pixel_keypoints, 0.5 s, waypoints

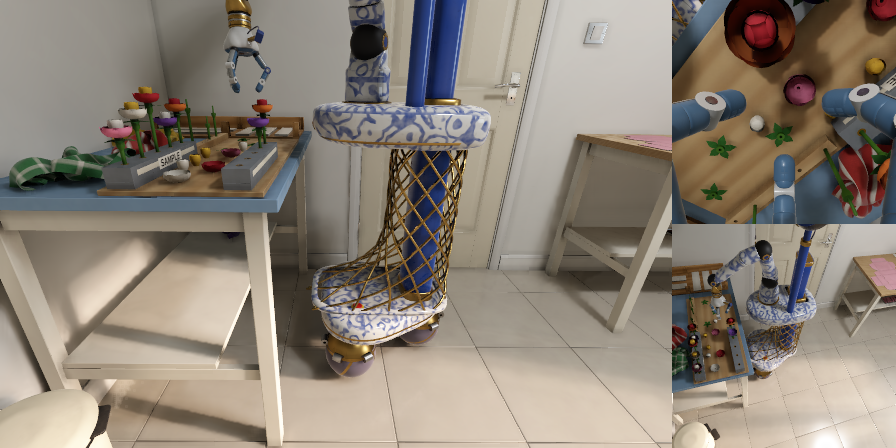R -257 -379 919, 0 97 26, -96 7 -26, 61, tips 0 -38 141, 33 19 141, -33 20 140. Base. Camera 1015, 1 -92 -39

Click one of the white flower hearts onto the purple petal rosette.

R402306626418366632394366643t500499500i500500500m500500500
